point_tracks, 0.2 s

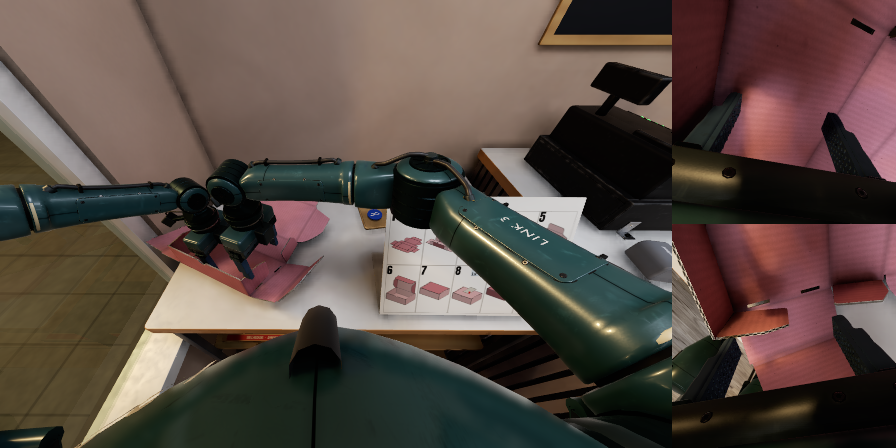R -174 76 522, -1 69 73, 36 -68 65, 90. L -306 85 616, 0 69 72, 30 -69 66, 79. Base. Head -4 47. Camera 573, 0 -68 -73
0: (246.0, 219.5, 0.435)
1: (245.9, 275.1, 0.486)
2: (273.1, 238.6, 0.557)
10: (205.6, 223.8, 0.530)
11: (234.7, 240.6, 0.649)
12: (211.9, 268.8, 0.583)
base: (0.000, 0.000, 0.000)
head: (-0.063, 0.817)

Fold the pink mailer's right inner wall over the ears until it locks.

0: (257.6, 221.5, 0.427)
1: (258.3, 271.1, 0.490)
2: (281.1, 245.6, 0.539)
10: (207.8, 228.0, 0.549)
11: (238.5, 244.7, 0.665)
12: (214.9, 271.9, 0.601)
